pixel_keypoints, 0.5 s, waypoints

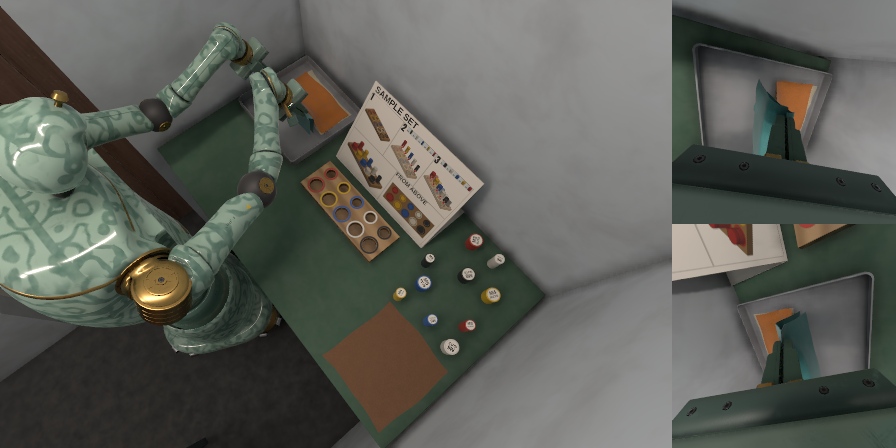R -103 -349 1197, 38 5 92, -71 66 26, 2. L -225 -493 1249, 37 2 93, 71 -66 -26, 2. Base. Camera 1164, -1 -34 -94

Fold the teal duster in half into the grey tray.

R447311500469325499463336501 L408248500431269501429273499 B500500500
